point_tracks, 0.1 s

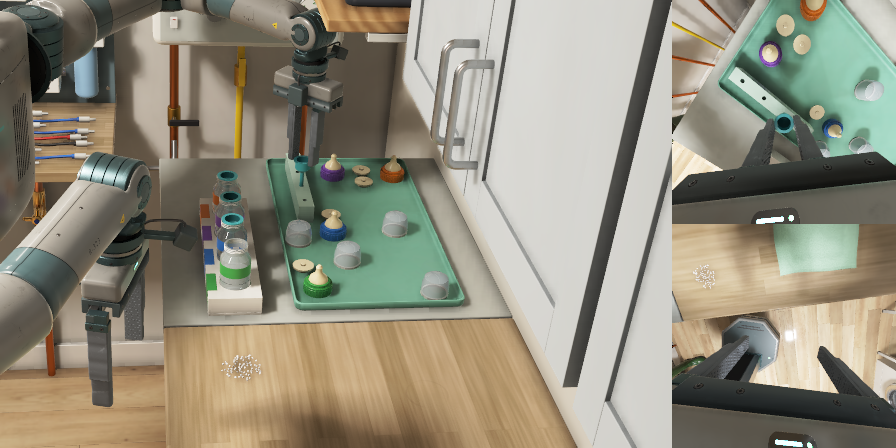R -279 177 1375, -8 86 51, -12 50 -86, 128. L -63 -133 2089, -8 86 50, 84 33 -43, 35. Base. Camera 1052, 8 -86 -51
0: (115.9, 283.5, 1.314)
1: (134.3, 327.7, 1.439)
2: (100.4, 397.6, 1.311)
10: (306.5, 98.2, 2.028)
11: (314.3, 158.9, 2.077)
12: (291.0, 150.4, 2.101)
base: (0.000, 0.000, 0.000)

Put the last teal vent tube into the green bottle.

0: (116.0, 283.4, 1.315)
1: (134.3, 327.5, 1.439)
2: (100.5, 397.5, 1.312)
10: (307.4, 86.4, 2.015)
11: (314.6, 147.6, 2.064)
12: (292.4, 139.6, 2.087)
